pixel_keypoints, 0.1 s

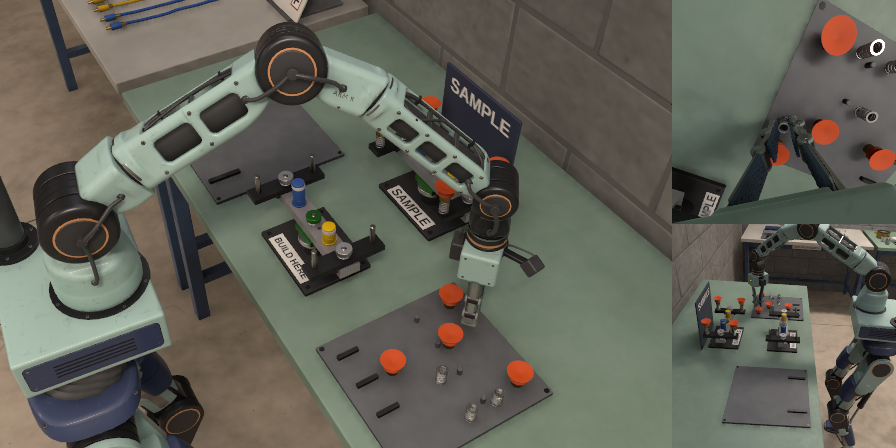R 233 147 1312, 0 70 72, -34 67 -66, 18. Base. Camera 1935, 0 -70 -72

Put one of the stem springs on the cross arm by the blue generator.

R644551495637611494633632496 B500500500
